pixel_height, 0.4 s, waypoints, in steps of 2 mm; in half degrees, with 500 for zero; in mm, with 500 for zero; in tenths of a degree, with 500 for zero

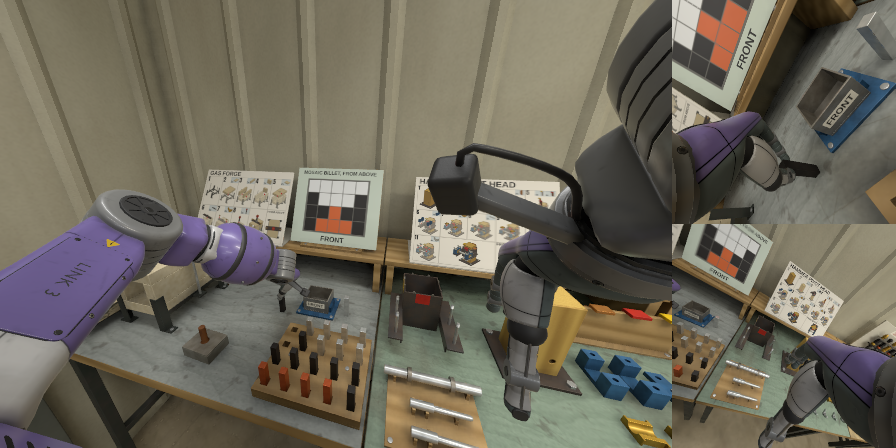R 163 178 162, 0 100 0, 49 0 87, 96, tips 15 -12 123, 21 106 124, 4 106 125, -13 107 122. L -171 453 595, -42 90 16, -27 4 -96, 3, tips 16 -34 124, 17 -59 126, 7 -45 63, -10 -43 56. Base. Camera 1280, 0 34 94, 100 0 0

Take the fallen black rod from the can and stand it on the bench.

R506340551t500500500 L281293412500500500505t500504500i499496500m500500500r500500500
